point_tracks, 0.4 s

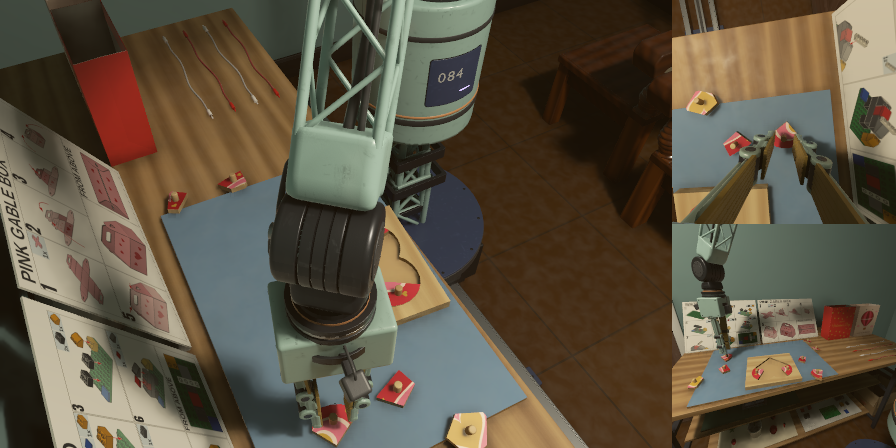R -4 233 791, 1 64 77, -98 15 -12, 33. Base. Camera 827, 0 -65 -76
0: (331.1, 360.3, 0.699)
1: (352.4, 400.6, 0.795)
2: (311.7, 408.3, 0.788)
base: (0.000, 0.000, 0.000)

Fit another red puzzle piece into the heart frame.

0: (331.6, 359.6, 0.703)
1: (352.2, 401.1, 0.797)
2: (311.6, 408.7, 0.791)
